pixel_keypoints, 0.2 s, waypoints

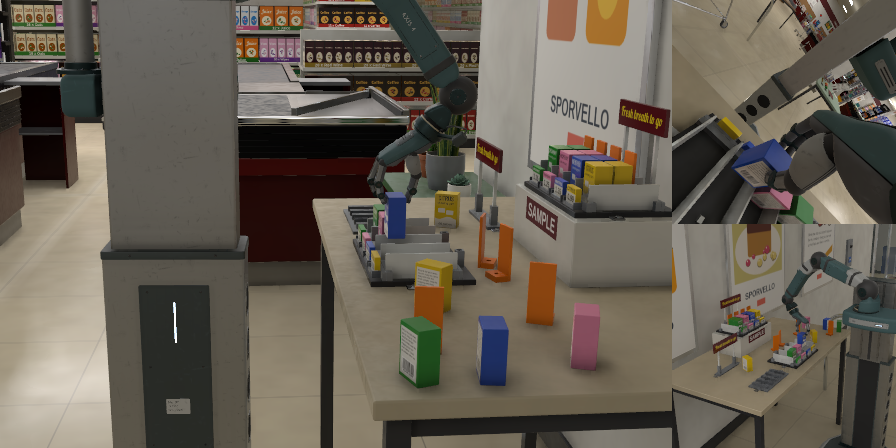R 119 -55 1722, -3 92 40, -100 0 -8, 32, tips 15 22 124, 21 69 125, 4 70 125. Base. Camera 1348, 1 -97 -24

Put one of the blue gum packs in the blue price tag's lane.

R560382500566466500548466501t501509498i500494499m500497499 B500500500
